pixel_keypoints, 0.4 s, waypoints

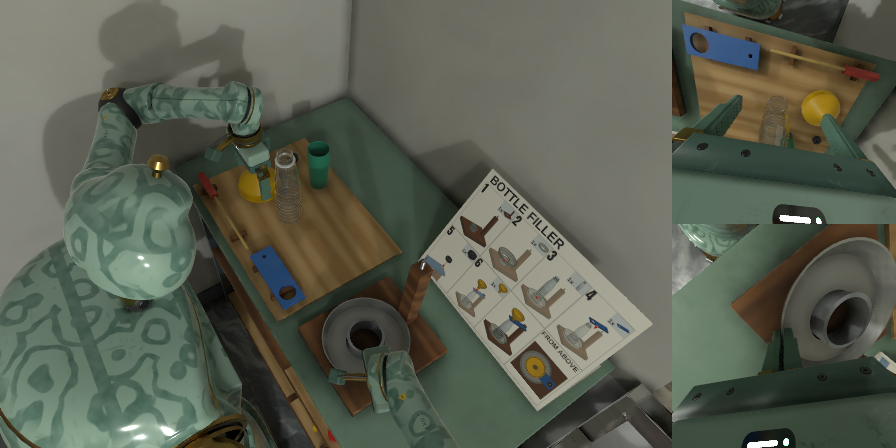R 75 314 992, -7 32 94, -19 -93 30, 3. L -187 -105 1110, -2 59 80, -54 -68 49, 110. Base. Camera 1845, 2 -59 -80

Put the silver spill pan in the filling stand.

R545731507536739507535727505 L410371500 B500500500
